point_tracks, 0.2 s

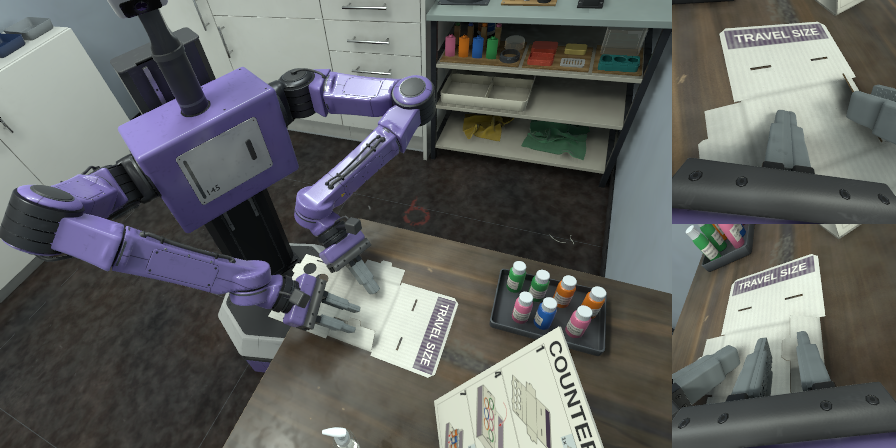R 27 185 825, 89 38 26, -26 88 -40, 30. L 76 134 887, 59 81 1, -76 56 -32, 0. Base. Camera 777, -17 -65 -74
0: (293.0, 297.1, 0.794)
1: (351.9, 305.1, 0.835)
2: (345.7, 329.8, 0.815)
10: (337.5, 240.4, 0.886)
11: (367.3, 289.2, 0.884)
12: (374.2, 283.5, 0.891)
base: (0.000, 0.000, 0.000)

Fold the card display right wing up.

0: (296.3, 302.8, 0.808)
1: (354.2, 308.6, 0.850)
2: (348.8, 333.1, 0.830)
10: (339.6, 243.6, 0.892)
11: (368.9, 291.9, 0.893)
12: (375.9, 286.1, 0.900)
